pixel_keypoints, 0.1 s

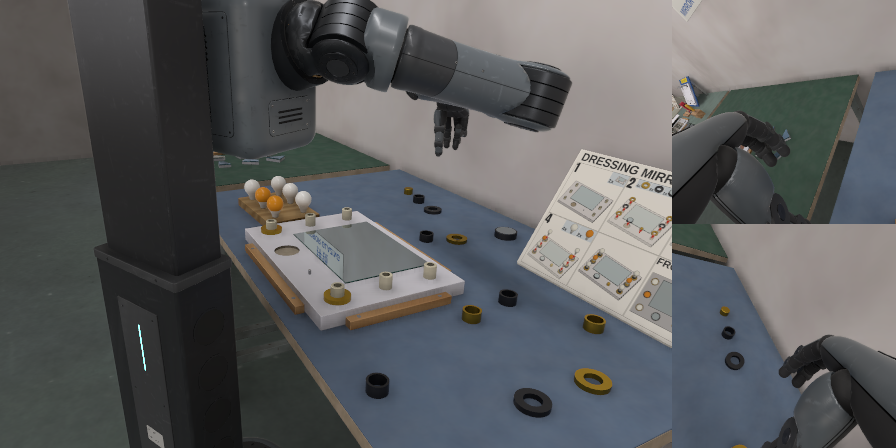R 266 -189 1246, -1 94 35, 49 -30 82, 77, tips 17 0 124, 28 93 125, 6 93 125, -13 40 67. L -224 -442 1488, -1 93 38, -19 37 -91, 68, tips 17 -4 124, 27 -89 125, 6 -89 125, -13 -40 67. Base. Camera 507, 1 -93 -36

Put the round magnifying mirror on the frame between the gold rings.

R627332510615412509629399512t500500500i500500500m500500500r500500499 L421207500418275503427270498t500500500i500500500m500500500r500500500
